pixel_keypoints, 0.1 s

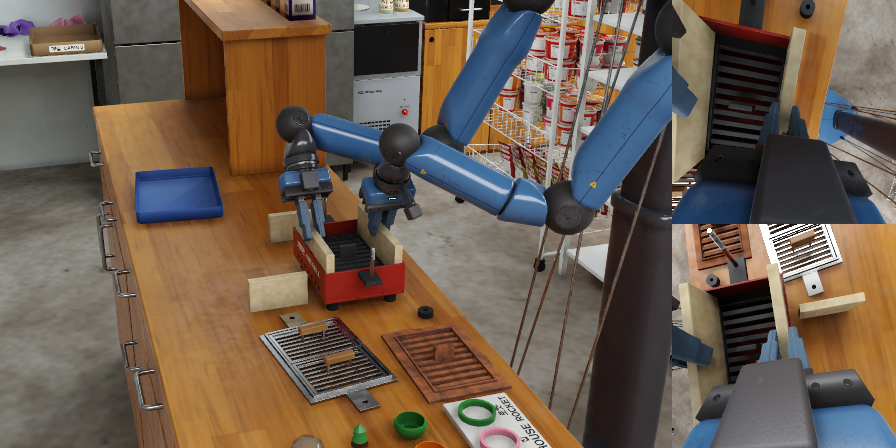R -43 18 1754, 18 97 -19, -95 12 -28, 15. L 85 5 1793, -13 67 73, 95 -12 28, 16. Base. Camera 839, 0 -92 -40

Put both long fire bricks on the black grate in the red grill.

R468424500491511501464515499 L552439500554500502530505499 B500500500
